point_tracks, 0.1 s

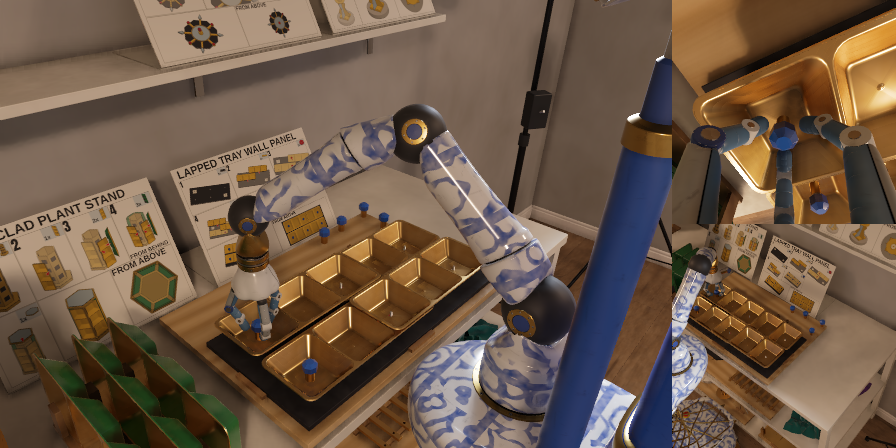R -154 203 1104, 0 86 51, 99 5 -9, 38, tips 0 -27 147, 24 14 146, -23 14 146. Base. Camera 810, 1 -87 -50
0: (253.6, 275.6, 1.043)
1: (243.8, 323.4, 1.106)
2: (272.4, 325.4, 1.101)
3: (0.000, -0.027, 0.147)
4: (0.024, 0.014, 0.146)
5: (-0.023, 0.014, 0.146)
base: (0.000, 0.000, 0.000)

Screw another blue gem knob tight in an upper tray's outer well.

0: (253.8, 274.9, 1.044)
1: (243.1, 324.6, 1.102)
2: (272.4, 322.9, 1.107)
3: (0.000, -0.026, 0.147)
